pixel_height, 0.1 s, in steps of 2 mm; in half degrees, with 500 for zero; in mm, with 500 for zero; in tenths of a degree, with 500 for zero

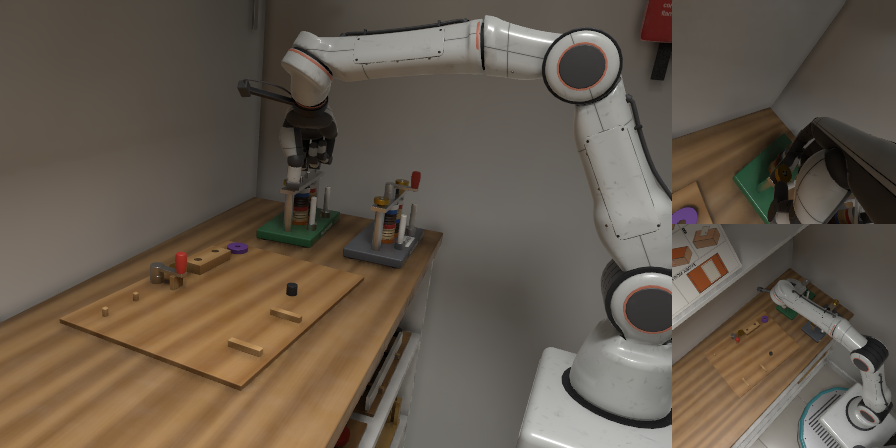R -60 301 1126, 0 100 2, -2 -2 100, 15, tips 24 40 154, 25 90 156, 9 64 90, -15 61 79, -31 59 73. Base. Camera 1276, 3 31 95, 100 -9 0

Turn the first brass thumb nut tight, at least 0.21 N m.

R292187487499500500504t500498500i500502500m500500500r500500500l501499501 B500500500
